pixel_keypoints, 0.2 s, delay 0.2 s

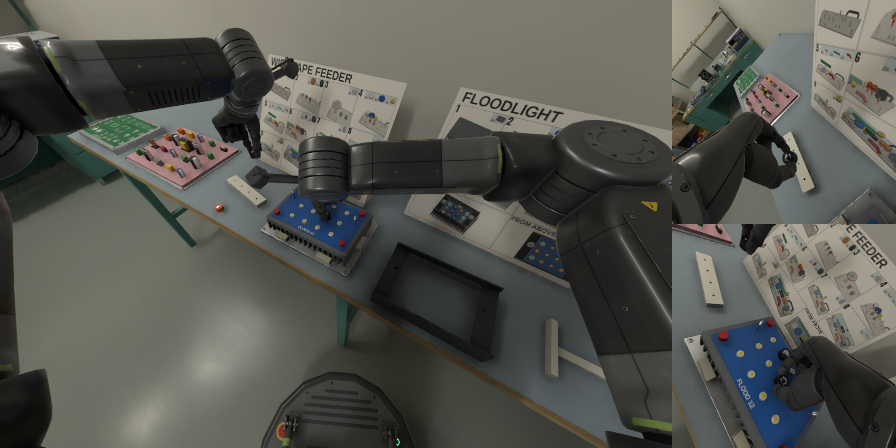R -27 -26 513, 1 64 77, 1 -77 64, 6, tips 14 31 124, 18 59 125, 7 46 62, -10 44 56, -22 42 51. L -206 -182 549, 0 63 78, 73 53 -43, 9, tips 15 -28 124, 16 -59 126, 6 -45 62, -10 -43 56, -22 -42 51. Base. Head 4 42. Camera 450, -1 -63 -77

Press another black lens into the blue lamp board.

R485406471488483472488467482t499497499i498502500m500500500r500500500l500500500 L398310502418390505413385498t501488497i502512496m500500500r500500500l500500500 B500500500
